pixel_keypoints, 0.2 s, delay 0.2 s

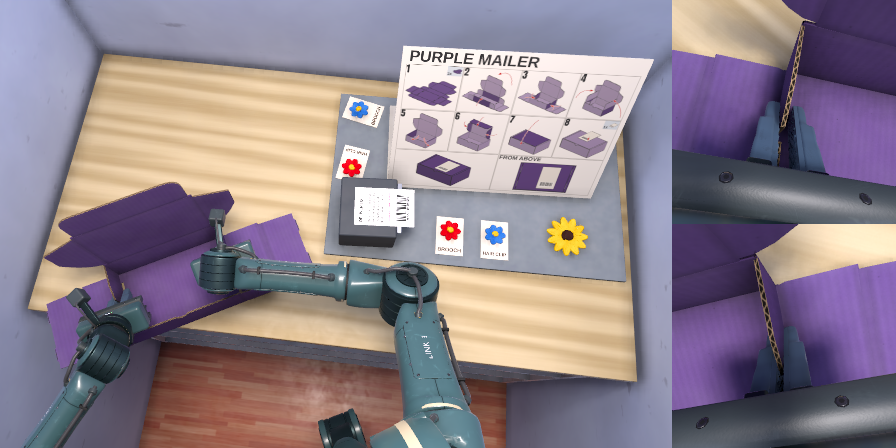R -213 66 1041, -13 -4 99, 93 -35 11, 3. L -412 142 1009, -24 -33 91, 93 -34 12, 10. Base. Camera 1026, -1 -31 -95

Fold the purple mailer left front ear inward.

R390562513390556512398552512 L278656506293605504282610505 B500500500
